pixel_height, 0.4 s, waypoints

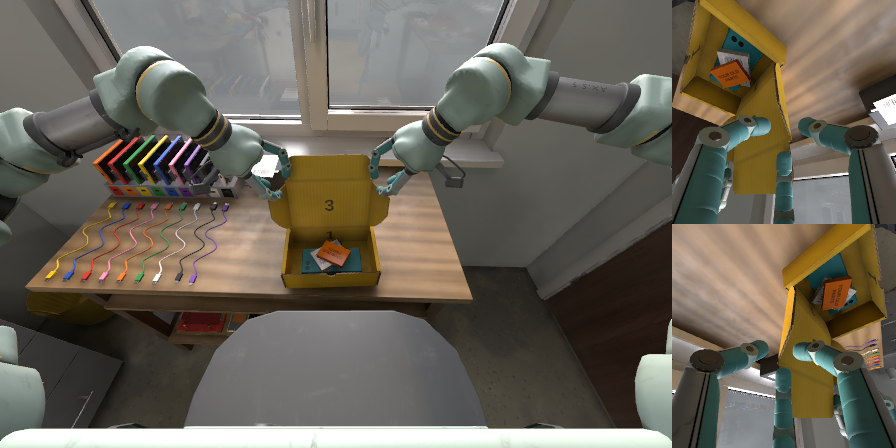R 100 333 410, -42 88 24, -86 -29 -42, 28, tips 0 -27 146, 18 9 146, -17 9 146. L -129 333 400, 39 88 27, -89 29 34, 38, tips 0 26 145, 21 -13 146, -26 -15 146. Base. Head 0 49. Camera 536, 0 76 65, 100 0 0

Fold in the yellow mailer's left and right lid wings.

R398177193496472521512t500498501i506504500m493505500 L257181193498529479502t500502500i502499500m502501500 B500500500
